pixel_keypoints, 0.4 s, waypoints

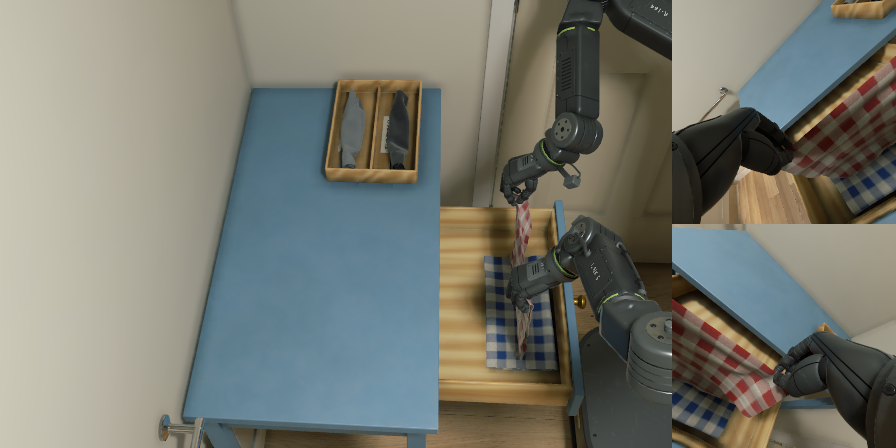R 365 -49 1553, 15 60 78, -98 -2 20, 0, tips 14 38 103, 18 48 106, 3 45 105, -11 41 102, -24 43 92. L 351 131 1425, 15 61 78, 98 -3 -17, 0, tips 13 -38 102, 17 -48 105, 3 -47 104, -11 -43 102, -23 -45 92. Base. Camera 2154, -8 -60 -79

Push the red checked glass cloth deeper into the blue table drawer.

R666409509667468510657467509t501513494i499489496m501497499r500500500l500500500 L674556511674611512663610511t502491496i499509497m500502499r500500500l500500500
